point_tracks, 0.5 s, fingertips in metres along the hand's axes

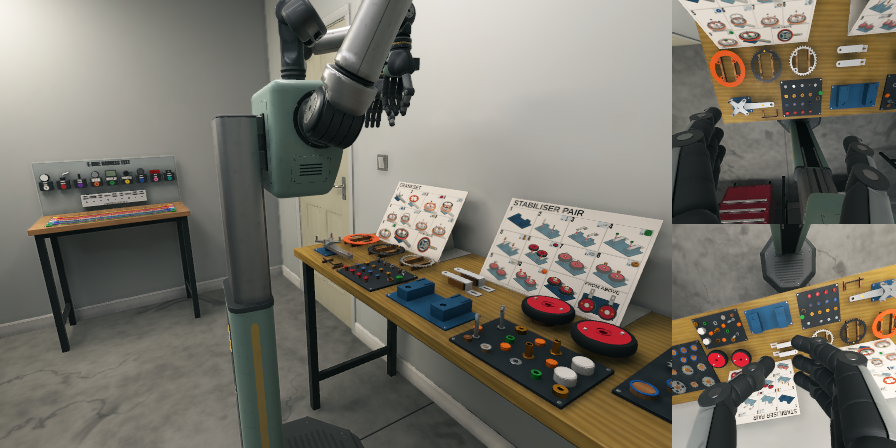R 175 -317 995, 3 97 24, -36 -22 91, 18, tips 0 -19 145, 23 17 147, 0 17 147, -23 17 147. L 164 -366 1304, 3 97 24, 36 21 -91, 126, tips 0 76 145, 23 -74 147, 0 -74 147, -23 -74 147. Base. Camera 495, -3 -97 -24
0: (399.0, 60.9, 0.967)
1: (402.1, 107.3, 0.978)
2: (394.9, 108.4, 1.013)
3 thumb: (0.000, -0.019, 0.145)
4 index: (0.023, 0.017, 0.147)
5 middle: (0.000, 0.017, 0.147)
6 ring: (-0.023, 0.017, 0.147)
10: (380.6, 86.3, 1.275)
11: (390.7, 120.8, 1.238)
12: (371.5, 122.4, 1.371)
13 thumb: (0.000, 0.076, 0.145)
14 index: (0.023, -0.074, 0.147)
15 middle: (0.000, -0.074, 0.147)
16 ring: (-0.023, -0.074, 0.147)
base: (0.000, 0.000, 0.000)

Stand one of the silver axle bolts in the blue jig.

0: (404.5, 72.4, 0.955)
1: (407.6, 119.3, 0.968)
2: (400.0, 119.9, 1.003)
10: (380.5, 86.4, 1.276)
11: (390.5, 120.8, 1.238)
12: (371.3, 122.4, 1.371)
